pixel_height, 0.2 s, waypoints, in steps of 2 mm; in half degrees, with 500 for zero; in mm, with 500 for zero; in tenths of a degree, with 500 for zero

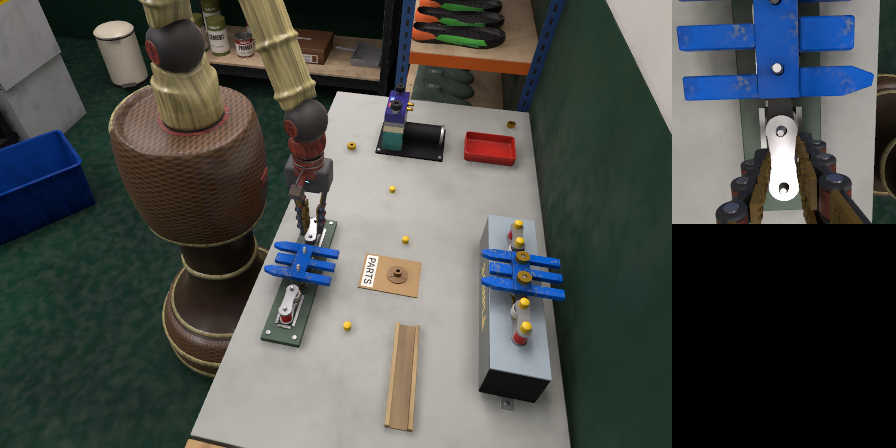R -56 757 737, 0 100 0, -98 0 22, 21. Base. Camera 1623, 0 72 70, 100 0 0

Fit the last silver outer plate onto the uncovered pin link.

R311223433500501500479 B500501500
